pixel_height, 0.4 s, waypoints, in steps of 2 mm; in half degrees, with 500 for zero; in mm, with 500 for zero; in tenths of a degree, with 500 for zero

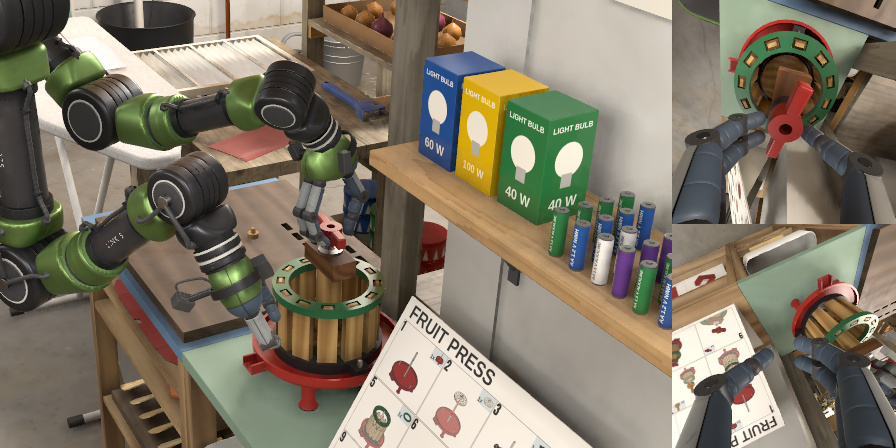R -66 742 1139, 33 85 41, -30 -31 90, 22, tips 0 -20 145, 12 19 147, -12 19 146. L 19 717 1370, 9 99 -11, 78 0 63, 38, tips 0 27 145, 12 -28 146, -12 -28 146. Base. Camera 1773, 1 46 89, 100 -3 0

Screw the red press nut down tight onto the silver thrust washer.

R268327516500500500499t500500500i500500500m500500500 L325244528500499500542t500522501i500480500m500480500 B500500500
